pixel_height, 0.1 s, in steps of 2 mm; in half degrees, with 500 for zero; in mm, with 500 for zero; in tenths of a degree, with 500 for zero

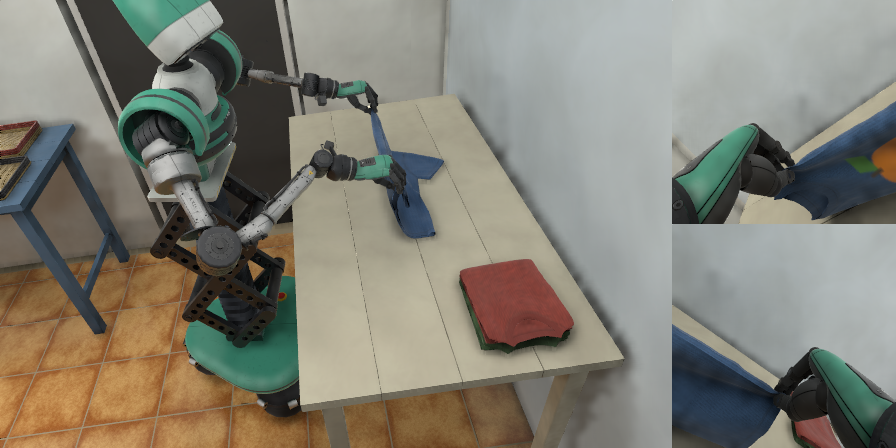R 81 766 1040, 53 84 6, 84 -54 9, 0, tips 14 37 125, 20 51 126, 5 51 126, -12 47 122, -28 49 109. L 40 766 1469, 54 84 5, -84 54 -8, 0, tips 14 -37 125, 22 -52 126, 2 -51 126, -12 -47 122, -28 -49 109. Base. Camera 1751, -7 65 76, 99 11 0

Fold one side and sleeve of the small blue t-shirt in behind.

R390190484500500501500t504533484i500481492m500490495r500500500l500500500 L367114484500500501500t504466484i497518492m503511494r500499500l500499500
